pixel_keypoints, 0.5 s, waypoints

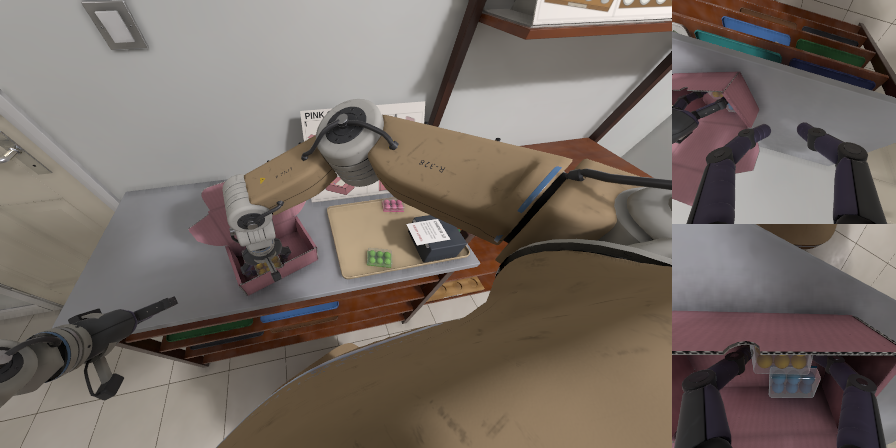R -192 119 634, -15 49 86, -85 37 -36, 68, tips 0 -44 146, 0 40 147. L -354 170 443, -3 6 100, -89 45 -5, 30, tips 0 23 146, 0 -23 147. Base. Head -32 52. Camera 601, 0 -62 -79

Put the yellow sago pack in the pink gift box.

R428535500447550502414571493t500499500i500505500 L258665500309636500335616500t500500500i500500500 B500499500 E505499
